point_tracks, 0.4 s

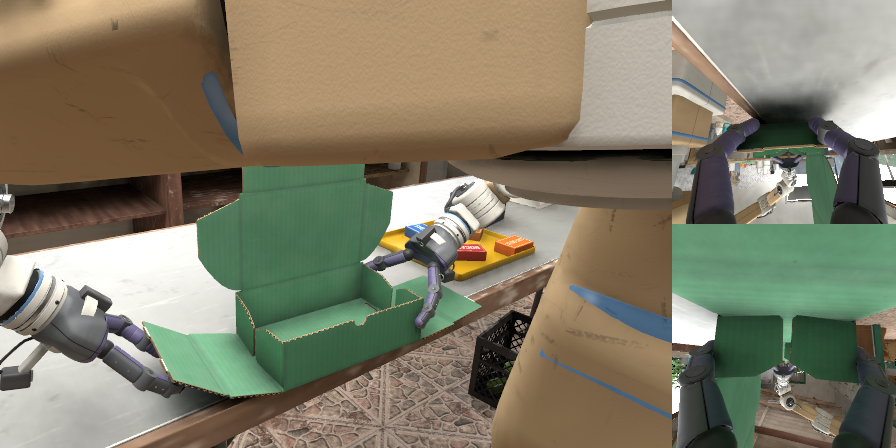R 73 116 739, -72 64 -27, 55 29 -78, 126, tips 0 -80 142, 0 84 139. L -202 166 553, 54 56 62, -55 -32 77, 57, tips 0 37 146, 0 -37 147. Base. Camera 1183, 4 -95 -32
0: (432.5, 247.3, 0.772)
1: (354.5, 279.2, 0.796)
2: (413.6, 318.2, 0.682)
3: (0.000, -0.080, 0.142)
4: (0.000, 0.084, 0.139)
10: (71.3, 320.3, 0.478)
11: (153.9, 347.7, 0.582)
12: (171.9, 383.9, 0.523)
13: (0.000, 0.037, 0.146)
14: (0.000, -0.037, 0.147)
base: (0.000, 0.000, 0.000)

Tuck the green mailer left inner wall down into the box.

0: (433.0, 249.2, 0.772)
1: (355.0, 281.1, 0.797)
2: (413.8, 320.3, 0.683)
3: (0.000, -0.071, 0.145)
4: (0.000, 0.070, 0.145)
10: (87.1, 294.9, 0.466)
11: (164.4, 317.7, 0.578)
12: (178.0, 365.6, 0.523)
13: (0.000, 0.037, 0.145)
